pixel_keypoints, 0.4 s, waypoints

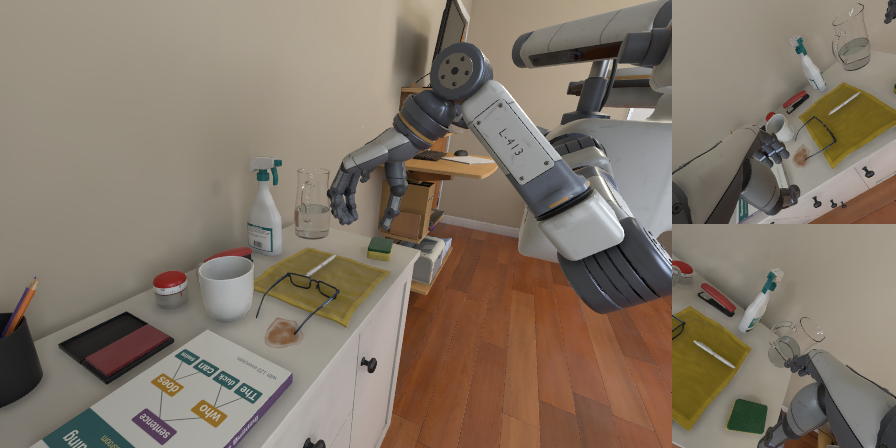R 127 -113 852, -5 94 34, -87 -21 45, 96, tips 15 -12 123, 21 106 124, 4 106 125, -13 107 122, -28 104 102. L 50 -10 489, -5 94 34, 87 21 -45, 39, tips 15 -20 124, 21 -74 125, 4 -74 125, -12 -75 122, -27 -77 109. Camera 396, 5 -94 -34

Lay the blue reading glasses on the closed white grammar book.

R548411532 L532447563543562560510549556t500500500i500500500m500500500r500500500l500499500
